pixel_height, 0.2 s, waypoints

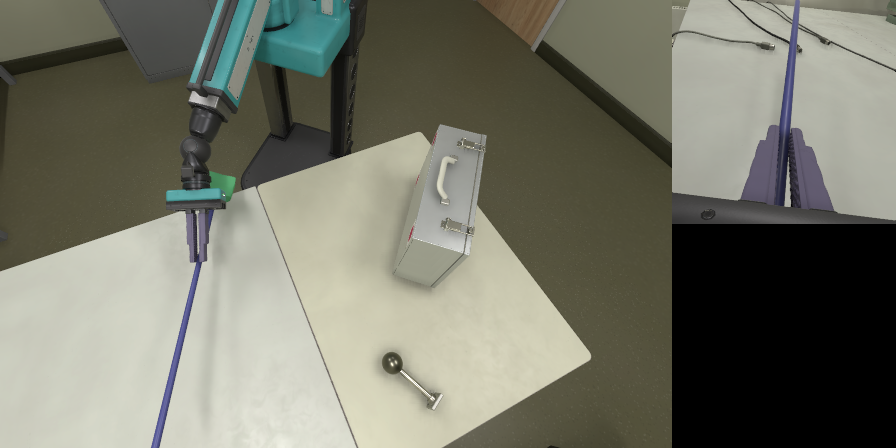R -324 709 282, 6 41 -91, -100 -1 -8, 11. Camera 825, 2 88 47, 100 -2 0

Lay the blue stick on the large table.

R192258123497519501489
